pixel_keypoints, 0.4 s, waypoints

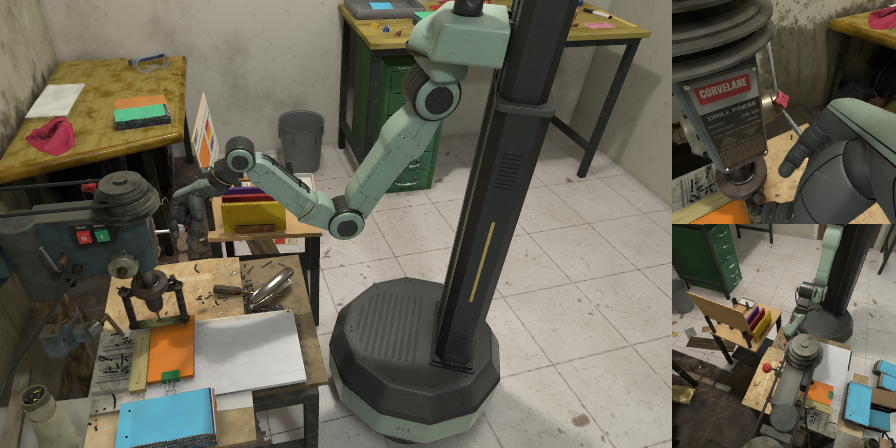R -388 30 1259, -19 98 11, -83 -22 51, 17, tips 20 32 149, 20 83 151, 8 53 89, -13 48 80. Base. Camera 1561, 3 -79 -62

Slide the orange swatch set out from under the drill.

R358532437363599472347591463t500500500i500500500m500500500r500500499 B500500500
